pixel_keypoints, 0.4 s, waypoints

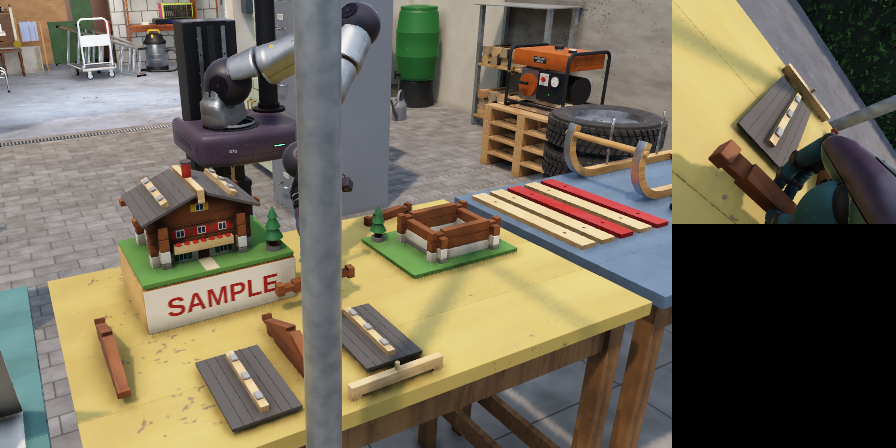R -38 104 1202, -19 95 27, 51 32 -80, 13, tips 16 32 124, 23 60 125, 6 59 125, -10 40 61, -21 40 54. Base. Camera 616, 0 -92 -38

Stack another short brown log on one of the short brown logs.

R512456531500540520507544531t502522492i498489496m499490495r500501497l500500498 B500500500
